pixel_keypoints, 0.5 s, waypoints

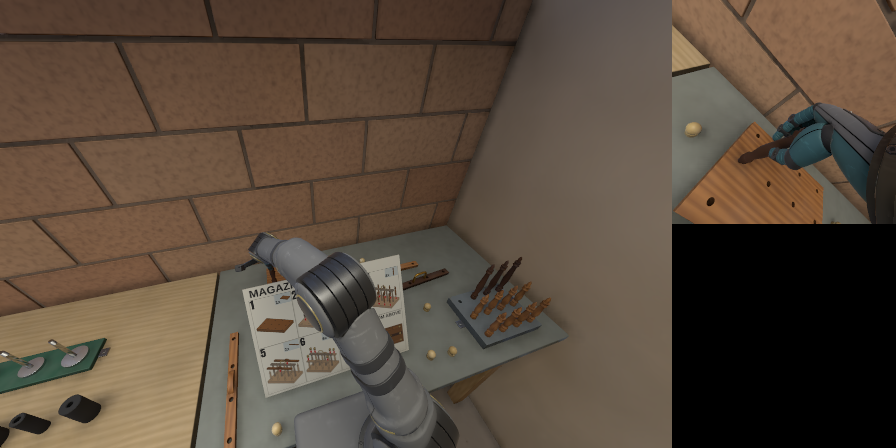R -221 139 755, -1 76 65, -28 -63 73, 9, tips 13 29 104, 20 50 105, 5 50 105. Base. Camera 719, 0 -79 -61

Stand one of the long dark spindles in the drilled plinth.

R427525511434566515434559505t501506498i499497499m500498499 B501500500
